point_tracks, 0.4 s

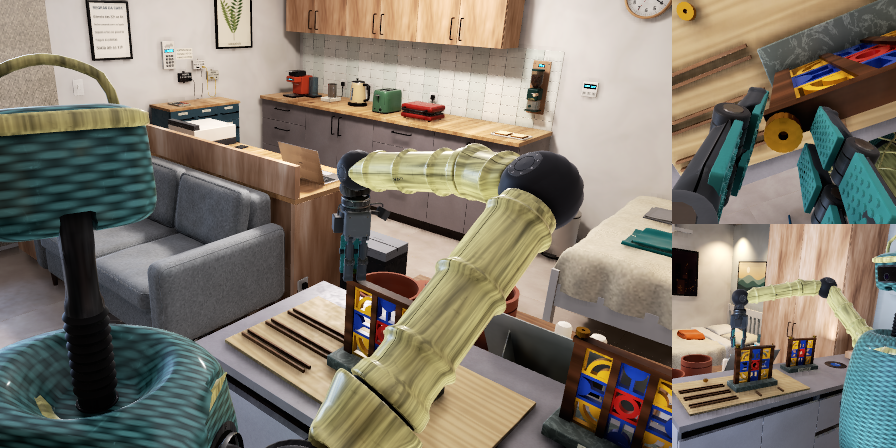R 38 102 1311, -3 94 35, 17 35 -92, 35. Base. Camera 821, 4 -93 -36
0: (354.0, 218.0, 1.270)
1: (349.5, 262.7, 1.336)
2: (354.2, 272.8, 1.286)
base: (0.000, 0.000, 0.000)

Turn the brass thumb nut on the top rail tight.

0: (354.2, 218.3, 1.271)
1: (341.8, 265.2, 1.325)
2: (363.0, 270.7, 1.300)
